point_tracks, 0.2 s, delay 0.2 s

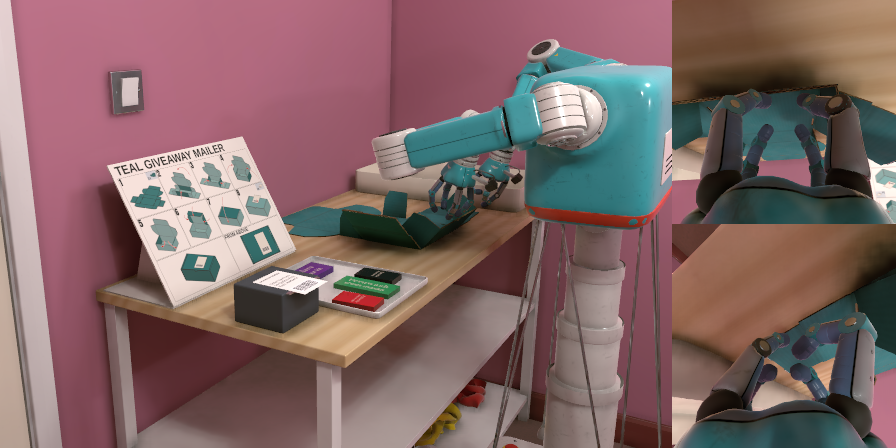R 405 -58 2005, -26 91 33, -92 -34 20, 6, tips 0 0 123, 19 0 91, 0 19 91, -20 0 91. L 268 -34 1767, -25 87 42, 7 45 -89, 42, tips 0 28 123, 27 0 123, 0 -27 123, -28 0 123. Base. Camera 535, 0 -96 -27
0: (497.4, 161.1, 1.965)
1: (487.1, 203.5, 2.002)
2: (478.1, 200.3, 2.007)
3: (0.000, 0.000, 0.123)
4: (0.019, 0.000, 0.091)
5: (0.000, 0.019, 0.091)
6: (-0.020, 0.000, 0.091)
10: (461.7, 164.0, 1.716)
11: (448.4, 214.5, 1.740)
12: (443.1, 203.5, 1.794)
13: (0.000, 0.028, 0.123)
14: (0.027, 0.000, 0.123)
15: (0.000, -0.027, 0.123)
16: (-0.028, 0.000, 0.123)
base: (0.000, 0.000, 0.000)

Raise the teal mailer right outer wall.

0: (499.0, 165.3, 1.967)
1: (486.4, 207.0, 2.006)
2: (477.5, 203.3, 2.010)
4: (0.019, 0.000, 0.092)
5: (0.000, 0.019, 0.092)
10: (476.3, 180.9, 1.707)
11: (453.3, 227.5, 1.740)
12: (446.4, 212.5, 1.789)
